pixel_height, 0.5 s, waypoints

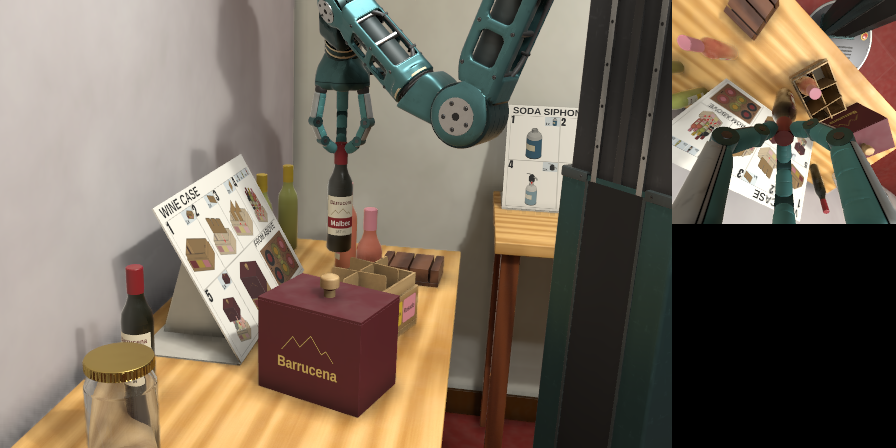R 14 234 1277, 0 100 1, -2 1 -100, 17, tips 0 -17 151, 15 8 151, -14 8 152. Base. Camera 537, 1 28 96, 100 -2 0

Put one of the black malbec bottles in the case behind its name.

R337125345499461500485t500520489i475486483m525486482 B500500500
